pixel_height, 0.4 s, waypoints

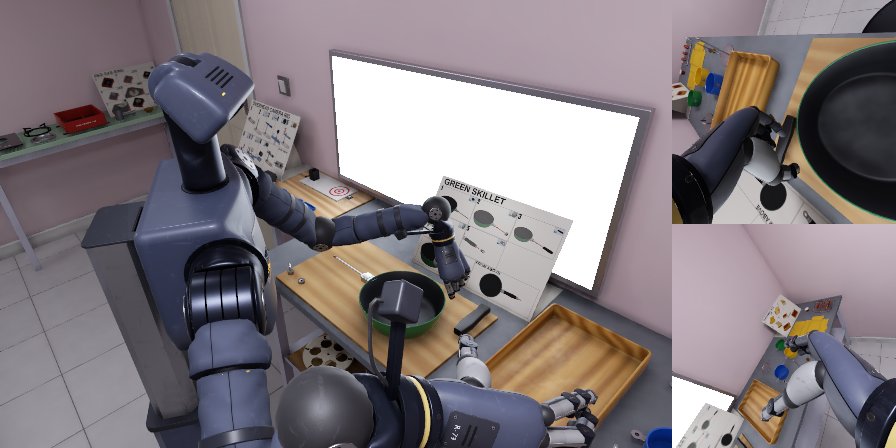R 157 379 316, 50 38 78, 80 12 -58, 96, tips 15 -12 123, 21 106 124, 4 106 125, -13 107 122, -28 104 102. L 241 824 985, 14 93 33, -19 -31 93, 31, tips 15 -15 124, 15 -78 126, 7 -43 74, -10 -40 66, -21 -39 59. Camera 949, -4 53 85, 100 7 0

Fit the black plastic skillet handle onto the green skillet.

R521371570500500500500 L467301087473450488500t500500500m500500499r500500500l501500499
